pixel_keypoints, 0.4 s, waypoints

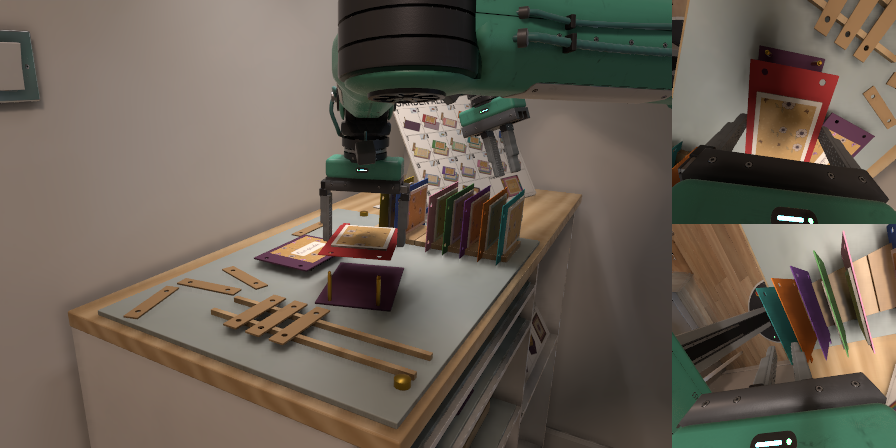R 305 -100 946, 25 97 -1, -63 17 76, 22. L 43 17 816, 0 96 29, -97 -7 22, 104. Base. Camera 335, 0 -96 -29

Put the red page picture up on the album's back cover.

R651319499 L527422480489534480565543480 B500500500
